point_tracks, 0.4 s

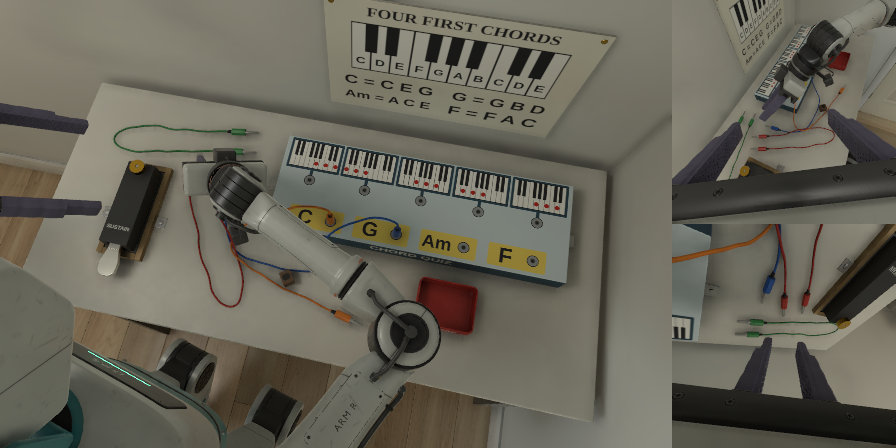R -227 -114 960, -34 -28 90, -94 6 -34, 36. L -360 -83 738, 73 3 68, 31 88 -37, 128. Base. Camera 994, -3 -33 -94
0: (222.2, 173.9, 0.852)
1: (228.0, 161.2, 0.969)
2: (197.2, 161.9, 0.950)
10: (-17.8, 155.1, 0.656)
11: (89.8, 209.8, 0.711)
12: (76.3, 122.9, 0.765)
base: (0.000, 0.000, 0.000)

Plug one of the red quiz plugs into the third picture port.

0: (193.1, 176.9, 0.901)
1: (215.4, 164.4, 1.019)
2: (187.4, 171.6, 1.015)
10: (-17.8, 155.1, 0.656)
11: (89.7, 209.8, 0.711)
12: (76.4, 122.9, 0.765)
